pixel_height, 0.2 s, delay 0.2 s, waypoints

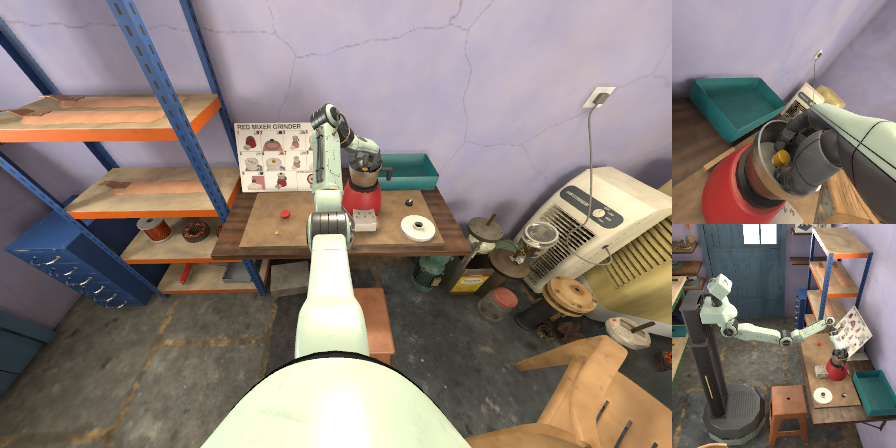R 107 470 736, 12 99 4, 94 -13 32, 22, tips 15 36 147, 33 77 150, 5 77 150, -13 52 67. Base. Head 0 46. Camera 665, 0 72 69, 100 0 0

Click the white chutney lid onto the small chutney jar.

R364159237500500500507t503496501i498502500m502503500r500497512 B500500500 E499500
